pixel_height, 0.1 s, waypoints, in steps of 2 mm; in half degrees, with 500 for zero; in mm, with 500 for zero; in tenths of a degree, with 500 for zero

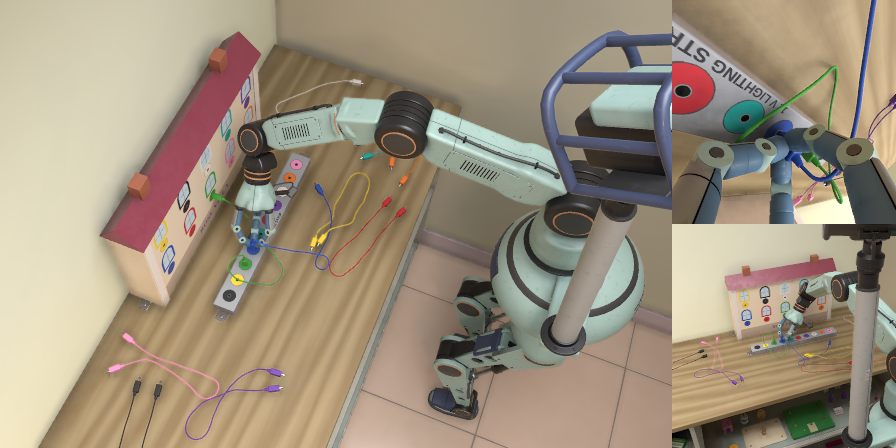R -122 1572 840, -7 81 -59, -8 -59 -80, 2, tips 0 -4 142, 11 3 144, -11 4 144. Base. Camera 2420, 4 87 49, 100 -4 0

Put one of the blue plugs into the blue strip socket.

R253243417500500500522t500518486i469484474m531484474 B500500500
